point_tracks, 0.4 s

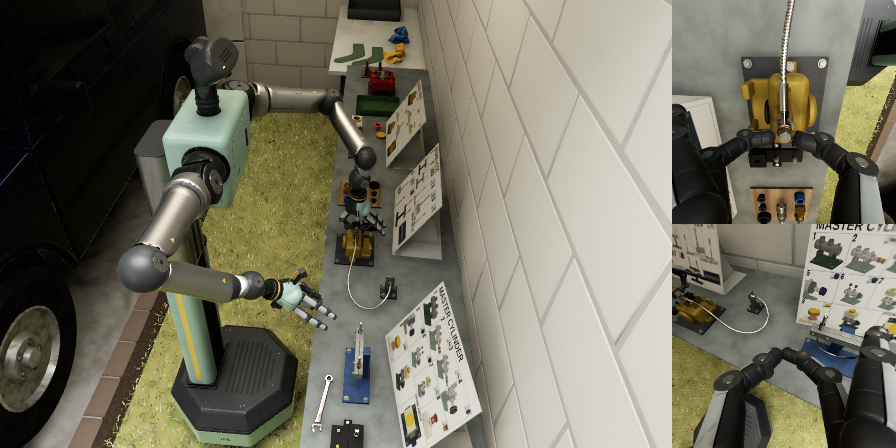R -54 219 1510, 73 24 63, 39 61 -69, 0, tips 0 -10 144, 23 93 137, 0 4 146, -23 91 138. L 78 18 1942, -2 76 65, -99 -11 10, 18, tips 0 19 129, 23 -102 129, 0 -17 131, -23 -102 129. Base. Camera 1398, 3 -76 -65
0: (283.9, 291.3, 1.433)
1: (315.3, 295.5, 1.516)
2: (317.8, 300.3, 1.503)
3: (0.000, -0.010, 0.144)
4: (0.023, 0.093, 0.137)
5: (0.000, 0.004, 0.146)
6: (-0.023, 0.091, 0.138)
10: (357.2, 202.9, 1.864)
11: (350.6, 227.3, 1.944)
12: (360.5, 228.4, 1.941)
13: (0.000, 0.019, 0.129)
14: (0.023, -0.102, 0.129)
15: (0.000, -0.017, 0.131)
16: (-0.023, -0.102, 0.129)
base: (0.000, 0.000, 0.000)

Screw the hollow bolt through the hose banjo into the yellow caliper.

3: (0.000, -0.009, 0.144)
4: (0.023, 0.096, 0.134)
5: (0.000, 0.000, 0.145)
6: (-0.023, 0.091, 0.139)
10: (357.3, 202.9, 1.865)
11: (352.3, 227.3, 1.945)
12: (359.0, 228.2, 1.942)
13: (0.000, 0.012, 0.129)
15: (0.000, -0.010, 0.131)
16: (-0.023, -0.102, 0.130)
